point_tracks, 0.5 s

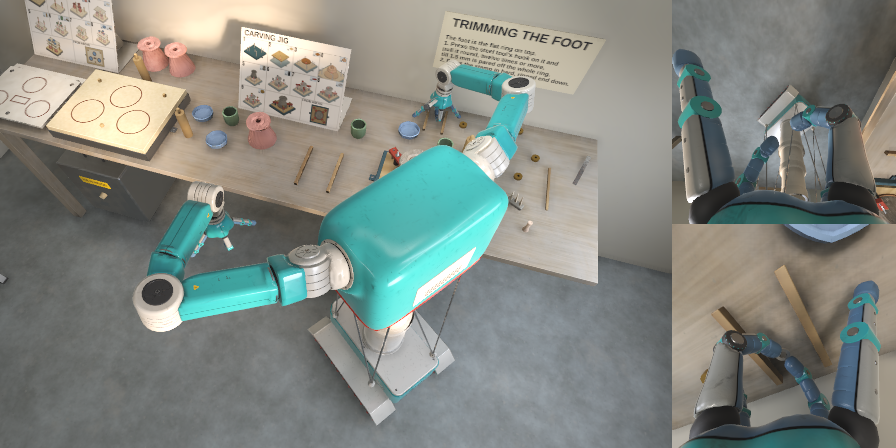R 393 -419 1698, 0 51 86, 3 -86 51, 10, tips 0 -13 111, 87 0 116, 0 11 111, -86 0 117. L -318 45 1239, -1 52 85, -55 -72 43, 22, tips 0 18 111, 94 0 110, 0 -17 111, -94 0 110. Base. Camera 1256, 0 -52 -86
0: (442.1, 92.0, 1.595)
1: (436.0, 118.5, 1.690)
2: (435.3, 112.7, 1.706)
3: (0.000, -0.013, 0.111)
4: (0.087, 0.000, 0.116)
5: (0.000, 0.011, 0.111)
6: (-0.086, 0.000, 0.117)
10: (213.7, 216.2, 1.136)
11: (220.1, 233.5, 1.248)
12: (226.6, 244.3, 1.230)
13: (0.000, 0.018, 0.111)
14: (0.094, 0.000, 0.110)
15: (0.000, -0.017, 0.111)
16: (-0.094, 0.000, 0.110)
base: (0.000, 0.000, 0.000)

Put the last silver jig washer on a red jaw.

0: (446.6, 67.8, 1.488)
1: (439.7, 96.5, 1.587)
2: (439.2, 92.7, 1.597)
3: (0.000, -0.010, 0.109)
5: (0.000, 0.005, 0.108)
6: (-0.088, 0.000, 0.115)
10: (213.6, 216.3, 1.136)
11: (220.1, 233.5, 1.248)
12: (226.5, 244.4, 1.229)
14: (0.097, 0.000, 0.108)
16: (-0.097, 0.000, 0.108)
